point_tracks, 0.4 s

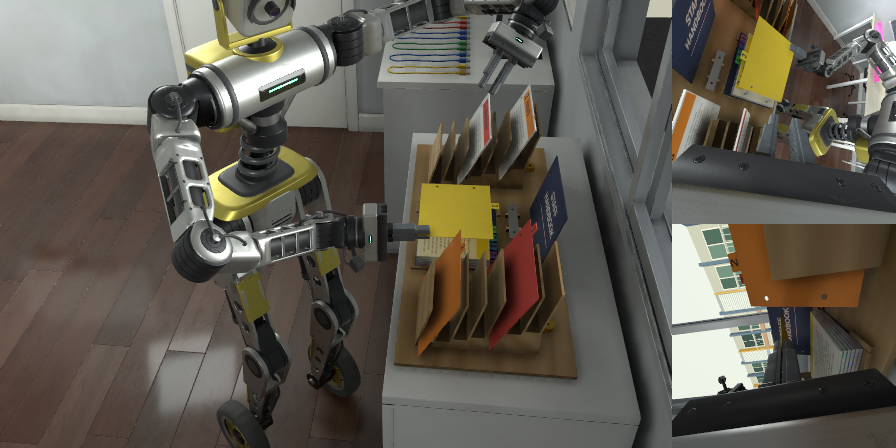R 175 16 1439, 100 -1 -5, 4 84 54, 0. L 324 -293 1526, -49 86 10, -86 -47 -22, 17. Base. Camera 1894, -5 -78 -62
0: (362.7, 231.6, 1.445)
1: (423.0, 226.9, 1.433)
2: (422.7, 235.3, 1.444)
10: (517.2, 34.1, 1.514)
11: (480.7, 80.1, 1.522)
12: (494.8, 88.9, 1.530)
base: (0.000, 0.000, 0.000)

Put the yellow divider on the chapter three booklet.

0: (363.6, 231.7, 1.460)
1: (423.3, 227.0, 1.448)
2: (423.0, 235.3, 1.459)
10: (520.2, 32.1, 1.531)
11: (486.7, 78.9, 1.536)
12: (499.8, 86.5, 1.542)
